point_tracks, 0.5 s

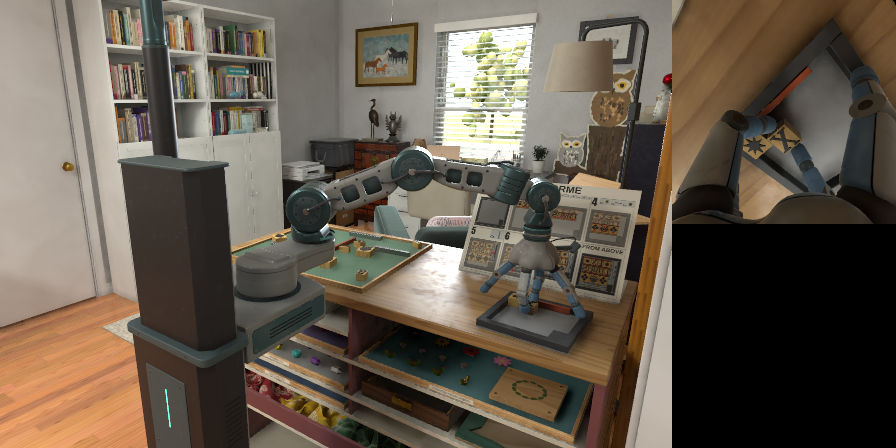R 461 186 1110, 1 97 26, -64 21 -74, 36, tips 0 -27 158, 111 0 148, 0 28 158, -111 0 149. Base. Camera 500, -1 -97 -26
0: (533.5, 253.4, 1.079)
1: (532.2, 297.3, 1.131)
2: (524.2, 305.1, 1.089)
3: (0.000, -0.027, 0.158)
4: (0.111, 0.000, 0.148)
5: (0.000, 0.028, 0.158)
6: (-0.111, 0.000, 0.149)
base: (0.000, 0.000, 0.000)

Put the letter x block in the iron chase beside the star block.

0: (532.7, 254.5, 1.068)
1: (533.7, 295.4, 1.129)
2: (524.7, 306.3, 1.085)
3: (0.000, -0.031, 0.158)
4: (0.123, 0.000, 0.139)
5: (0.000, 0.031, 0.158)
6: (-0.123, 0.000, 0.139)
